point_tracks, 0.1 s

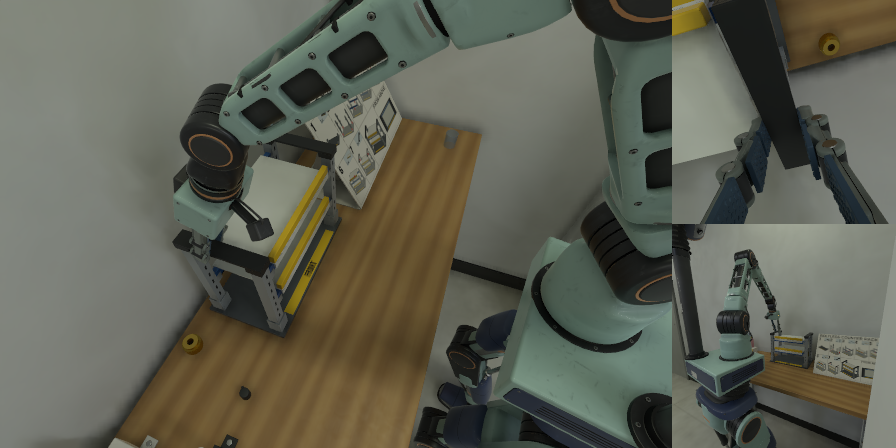R -210 32 615, -33 47 82, -37 73 -57, 29. Base. Camera 1564, -3 -62 -79
0: (212.2, 205.6, 0.517)
1: (216.1, 231.5, 0.629)
2: (199.6, 254.1, 0.601)
base: (0.000, 0.000, 0.000)

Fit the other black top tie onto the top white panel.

0: (213.1, 206.4, 0.519)
1: (219.9, 228.2, 0.636)
2: (197.3, 258.5, 0.599)
